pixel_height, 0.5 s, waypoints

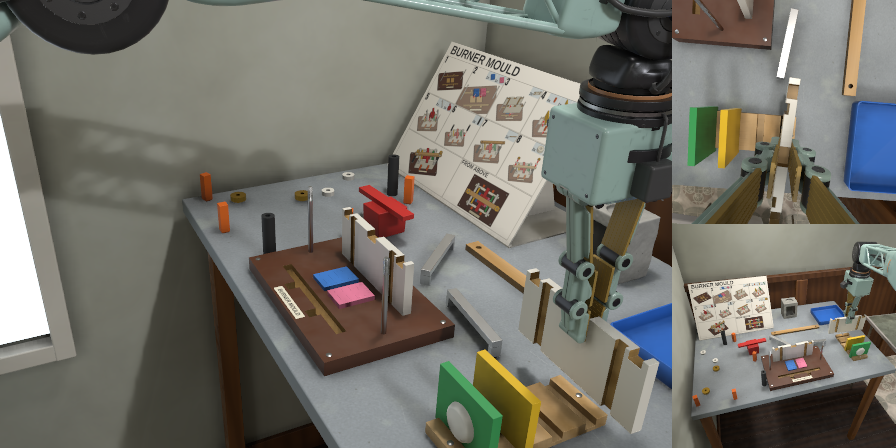R 282 434 632, 1 100 0, 93 -1 37, 13. Base. Camera 571, 0 45 89, 100 0 0

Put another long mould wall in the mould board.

R570270194500539501487
